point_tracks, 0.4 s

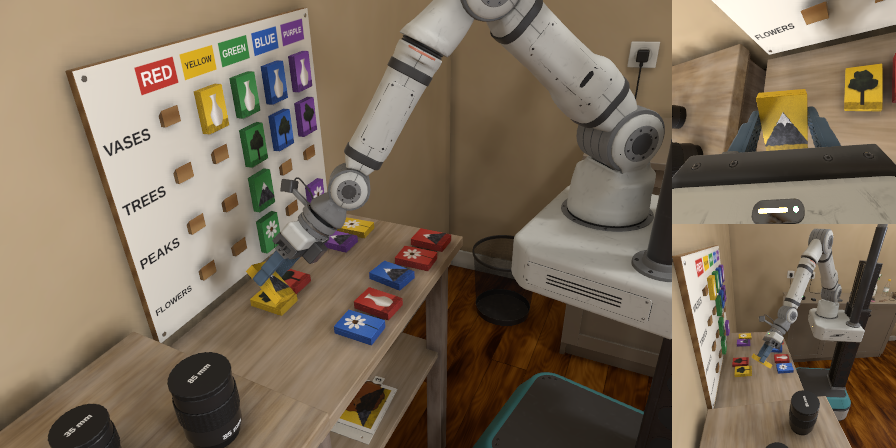R -121 94 968, -64 71 28, 35 -5 93, 55. Camera 1436, -9 -88 -47
0: (310.2, 227.8, 0.934)
1: (258.7, 277.3, 0.933)
2: (278.1, 271.4, 1.003)

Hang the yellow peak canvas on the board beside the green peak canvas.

0: (310.2, 217.6, 0.963)
1: (251.1, 252.1, 0.969)
2: (268.9, 244.9, 1.039)
